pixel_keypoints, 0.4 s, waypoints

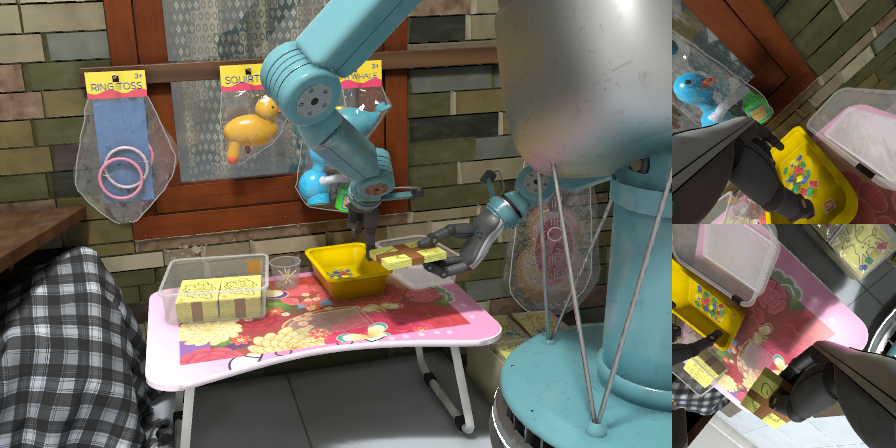R 156 48 1225, -98 10 -17, 4 95 29, 7, tips 15 35 124, 21 57 125, 4 57 125. L 53 38 1402, 0 89 45, 27 43 -86, 54, tips 15 0 125, 15 -94 125, 6 -44 74. Camera 807, -4 -96 -29

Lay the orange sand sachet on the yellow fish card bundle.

R651529500587531501587547499t502518493i499488495m500494497 L523454519528547515518523516t500500499i500500499m500500500
